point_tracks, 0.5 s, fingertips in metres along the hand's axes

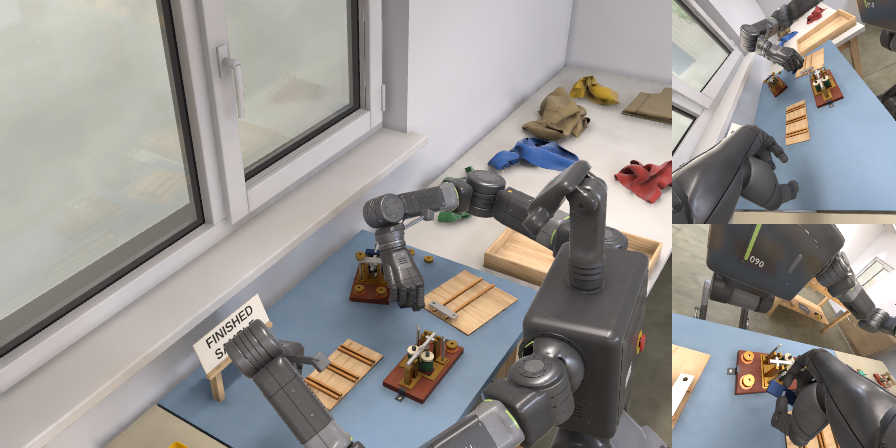R 164 183 1646, 3 84 54, 38 49 -79, 6, tips 18 32 107, 19 61 108, 7 45 64, -10 41 57, -22 41 52. L -80 302 1333, 4 83 55, -25 54 -80, 17, tips 15 -24 124, 15 -69 126, 7 -43 74, -10 -40 66, -21 -40 59. Base. Camera 1167, -4 -84 -54
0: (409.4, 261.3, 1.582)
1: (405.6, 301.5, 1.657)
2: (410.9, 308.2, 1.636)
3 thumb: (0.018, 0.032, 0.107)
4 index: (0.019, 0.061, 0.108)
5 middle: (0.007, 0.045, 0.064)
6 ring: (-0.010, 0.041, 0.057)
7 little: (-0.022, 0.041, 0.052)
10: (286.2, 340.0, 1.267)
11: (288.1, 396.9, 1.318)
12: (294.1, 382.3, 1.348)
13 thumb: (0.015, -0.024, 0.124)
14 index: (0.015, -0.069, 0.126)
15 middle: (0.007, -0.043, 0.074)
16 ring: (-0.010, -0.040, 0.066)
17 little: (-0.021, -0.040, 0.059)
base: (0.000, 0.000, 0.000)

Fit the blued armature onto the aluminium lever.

0: (414.1, 272.6, 1.552)
1: (412.2, 314.2, 1.624)
2: (413.0, 320.0, 1.607)
3 thumb: (0.018, 0.035, 0.105)
4 index: (0.019, 0.057, 0.106)
6 ring: (-0.011, 0.042, 0.057)
7 little: (-0.021, 0.041, 0.053)
10: (286.3, 340.2, 1.267)
11: (288.2, 397.1, 1.318)
12: (294.2, 382.4, 1.348)
14 index: (0.015, -0.068, 0.126)
15 middle: (0.006, -0.043, 0.073)
16 ring: (-0.010, -0.040, 0.065)
